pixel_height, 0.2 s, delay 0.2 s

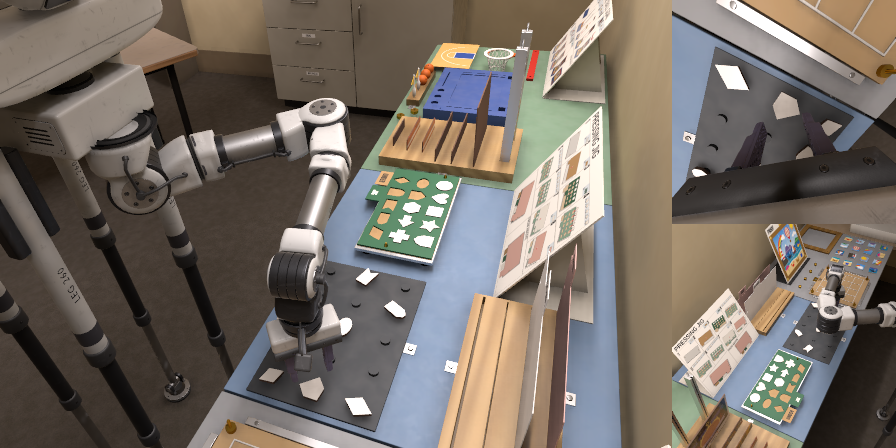R -99 731 515, 0 100 0, -95 0 -31, 51. Base. Camera 786, -5 63 78, 100 8 0

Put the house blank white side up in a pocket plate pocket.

R308378037500499500499 B500500500
